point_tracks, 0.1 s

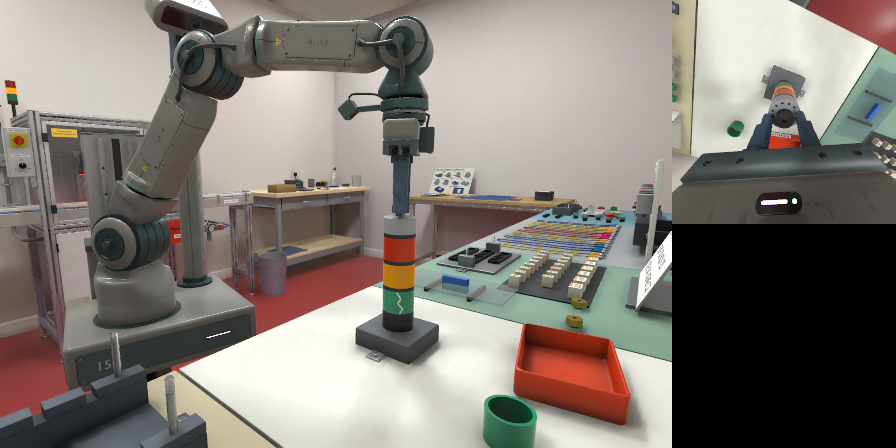R 101 -31 556, 0 99 16, 26 -16 95, 35. Camera 286, -1 -99 -16
0: (402.7, 122.5, 0.537)
1: (398.8, 204.9, 0.530)
2: (401.9, 201.2, 0.582)

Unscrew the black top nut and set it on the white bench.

0: (402.8, 122.5, 0.537)
1: (400.3, 203.6, 0.547)
2: (400.5, 202.2, 0.567)
